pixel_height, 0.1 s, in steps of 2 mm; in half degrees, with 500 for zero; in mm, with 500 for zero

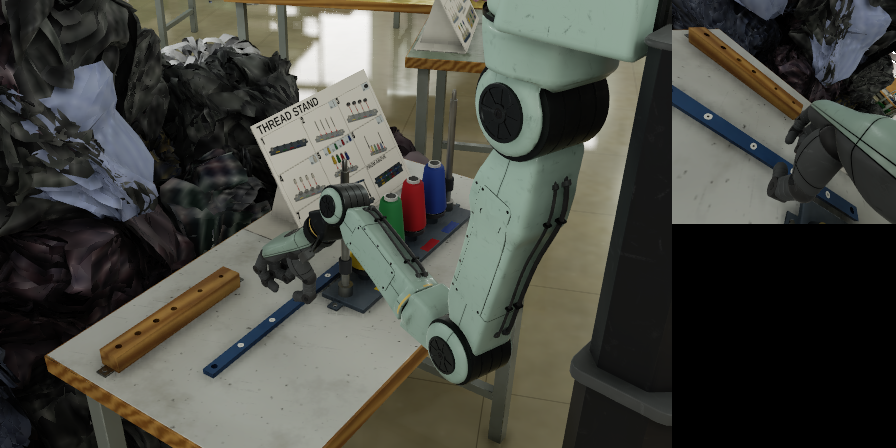R -105 898 1240, 0 100 -1, -82 0 58, 21, tips 22 28 128, 23 84 130, 8 52 90, -13 48 80. Camera 1695, -1 51 86, 100 1 0

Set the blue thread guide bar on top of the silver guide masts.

R286298396500500500500t500500500i500500500m500500500r499500500
